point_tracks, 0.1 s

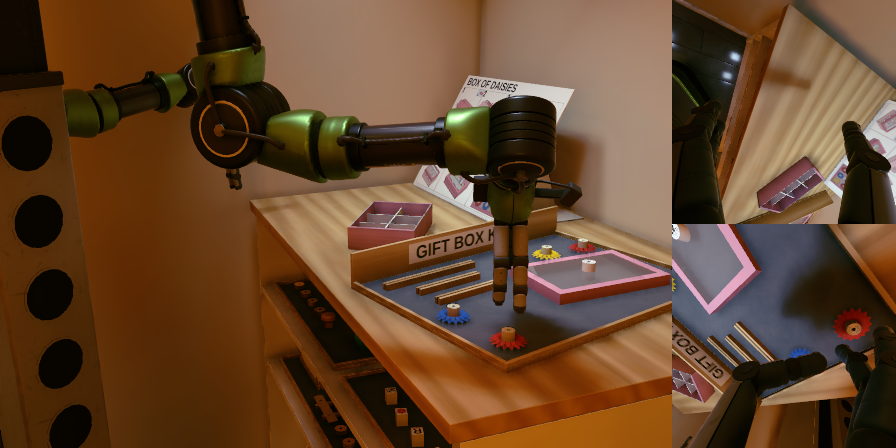R 228 53 957, 7 83 55, -13 55 -82, 36, tips 0 27 115, 12 95 135, -12 65 147. L -162 -128 1539, 36 83 42, 73 -53 43, 126, tips 0 75 146, 12 -74 147, -12 -74 147. Base. Camera 413, -3 -96 -28
0: (509.8, 185.8, 0.891)
1: (502.5, 250.1, 0.980)
2: (505.3, 274.9, 0.935)
3: (0.000, 0.027, 0.115)
4: (0.012, 0.095, 0.135)
5: (-0.012, 0.065, 0.147)
10: (237.7, 114.5, 1.488)
11: (286.2, 147.7, 1.571)
12: (234.0, 181.0, 1.508)
13: (0.000, 0.075, 0.146)
14: (0.012, -0.074, 0.147)
15: (-0.012, -0.074, 0.147)
base: (0.000, 0.000, 0.000)

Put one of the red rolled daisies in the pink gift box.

0: (509.6, 188.3, 0.892)
1: (502.6, 252.8, 0.980)
2: (505.3, 277.4, 0.934)
5: (-0.012, 0.065, 0.146)
10: (237.5, 114.6, 1.489)
11: (286.1, 147.7, 1.571)
12: (234.0, 181.1, 1.508)
13: (0.000, 0.075, 0.145)
15: (-0.012, -0.073, 0.147)
